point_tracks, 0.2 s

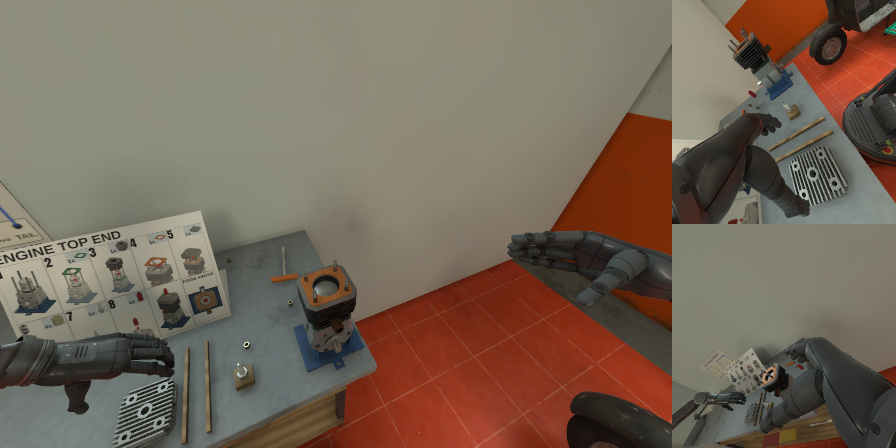R 304 60 363, -97 23 -1, -14 -55 82, 96, tips 15 -12 123, 21 106 124, 4 106 125, -13 107 122, -28 104 102. L -372 295 456, 0 79 61, -88 28 -37, 96, tips 15 18 120, 21 -112 120, 4 -113 122, -12 -113 118, -29 -110 98. Base. Camera 639, 0 -80 -61
0: (629.2, 246.0, 0.364)
1: (586.8, 297.4, 0.315)
2: (518.4, 240.5, 0.411)
3: (0.015, -0.012, 0.123)
4: (0.021, 0.106, 0.124)
5: (0.004, 0.106, 0.125)
6: (-0.013, 0.107, 0.122)
7: (-0.028, 0.104, 0.102)
10: (87.5, 355.3, 0.383)
11: (86.9, 405.1, 0.435)
12: (163.9, 371.2, 0.478)
13: (0.015, 0.018, 0.120)
14: (0.021, -0.112, 0.120)
15: (0.004, -0.113, 0.122)
16: (-0.012, -0.113, 0.118)
17: (-0.029, -0.110, 0.098)
base: (0.000, 0.000, 0.000)

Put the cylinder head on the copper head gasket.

0: (629.1, 246.0, 0.364)
1: (586.8, 297.3, 0.315)
2: (518.4, 240.6, 0.411)
10: (92.2, 371.8, 0.404)
11: (91.5, 414.6, 0.459)
12: (164.2, 386.2, 0.495)
13: (0.015, 0.019, 0.119)
14: (0.021, -0.113, 0.120)
17: (-0.028, -0.110, 0.099)
